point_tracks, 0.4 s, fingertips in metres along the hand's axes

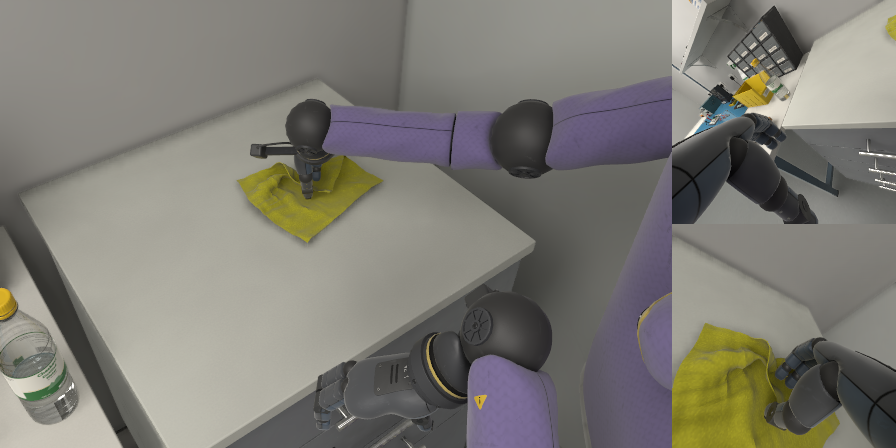R -45 -70 1084, -1 74 67, 7 -67 74, 30, tips 17 17 105, 26 63 106, 7 63 106. L 39 196 661, -1 71 70, 99 8 -7, 83, tips 17 11 104, 26 -92 107, 7 -92 107. Camera 725, 1 -72 -70
0: (306.6, 120.3, 1.004)
1: (306.7, 190.6, 1.066)
2: (309.9, 171.9, 1.103)
3 thumb: (0.017, 0.017, 0.105)
4 index: (0.026, 0.063, 0.106)
5 middle: (0.007, 0.063, 0.106)
10: (380.1, 346.4, 0.578)
11: (424.2, 420.0, 0.658)
12: (323.7, 409.7, 0.665)
13 thumb: (0.017, 0.011, 0.104)
14 index: (0.026, -0.092, 0.107)
15 middle: (0.007, -0.092, 0.107)

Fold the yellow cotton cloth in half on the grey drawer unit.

0: (306.8, 121.4, 1.006)
1: (307.3, 189.0, 1.073)
2: (309.7, 175.1, 1.100)
3 thumb: (0.017, 0.023, 0.105)
4 index: (0.026, 0.056, 0.106)
5 middle: (0.007, 0.056, 0.106)
10: (380.1, 346.5, 0.577)
11: (424.2, 420.0, 0.658)
12: (323.8, 409.8, 0.665)
